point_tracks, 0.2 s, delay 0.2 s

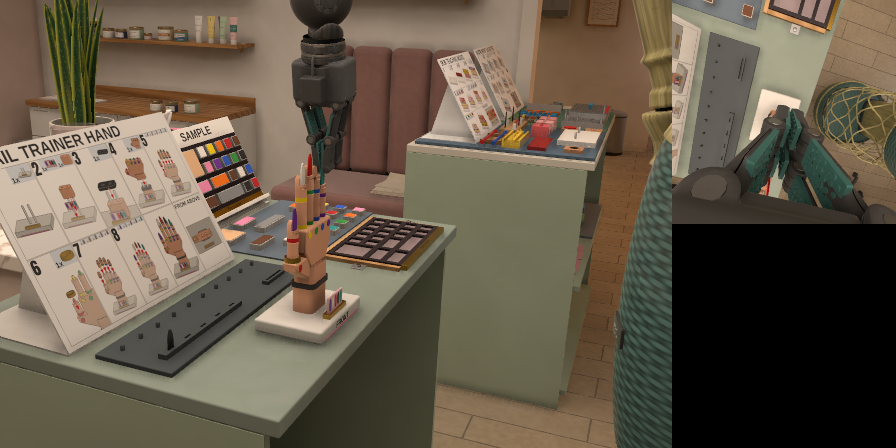R -13 -100 1088, 3 91 40, 92 13 -37, 1. Camera 481, 2 -95 -30
0: (323.4, 76.4, 1.040)
1: (320.0, 155.6, 1.092)
2: (333.0, 157.0, 1.084)

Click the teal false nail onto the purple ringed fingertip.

0: (323.4, 81.8, 1.042)
1: (320.4, 160.6, 1.095)
2: (332.6, 162.0, 1.087)
